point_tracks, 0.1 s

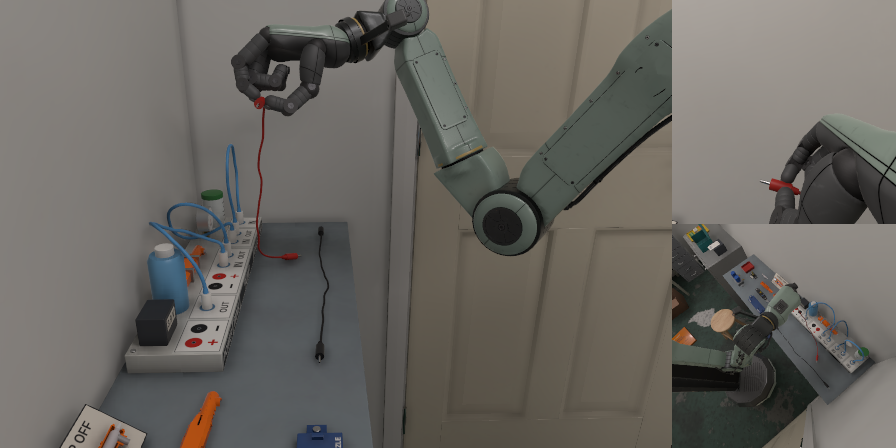R -108 -163 752, -44 89 -13, -88 -46 -14, 0, tips 21 44 128, 24 69 131, 8 54 76, -14 52 67. Base. Camera 467, 0 -93 -37
0: (296.3, 33.1, 0.768)
1: (263.9, 109.2, 0.753)
2: (251.0, 102.2, 0.750)
3: (0.021, 0.044, 0.128)
4: (0.024, 0.069, 0.131)
5: (0.008, 0.054, 0.076)
6: (-0.014, 0.052, 0.067)
base: (0.000, 0.000, 0.000)

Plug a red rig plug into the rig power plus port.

0: (289.8, 44.6, 0.740)
1: (257.8, 124.4, 0.725)
2: (244.2, 117.6, 0.722)
3: (0.023, 0.056, 0.122)
4: (0.026, 0.057, 0.125)
